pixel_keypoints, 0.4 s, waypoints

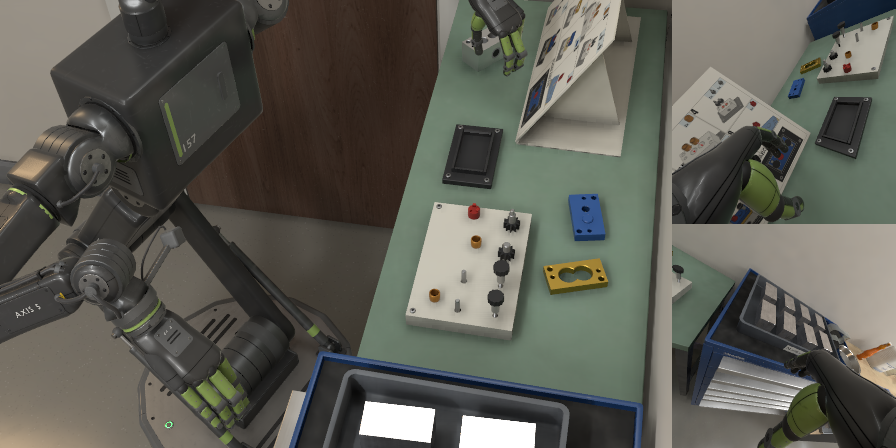R -172 217 1306, 10 66 75, 82 37 -44, 96, tips 15 -12 123, 21 106 124, 4 106 125, -13 107 122, -28 104 102. L 297 -311 1835, 11 67 74, -64 -52 56, 64, tips 15 -7 124, 24 -86 125, 6 -86 125, -10 -40 66, -21 -39 60. Base. Camera 1302, -10 -66 -74

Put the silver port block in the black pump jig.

R353662500t500500500 L654136570639191567669221566t500500500i500500500m500500500r500500500l500500499 B500500500
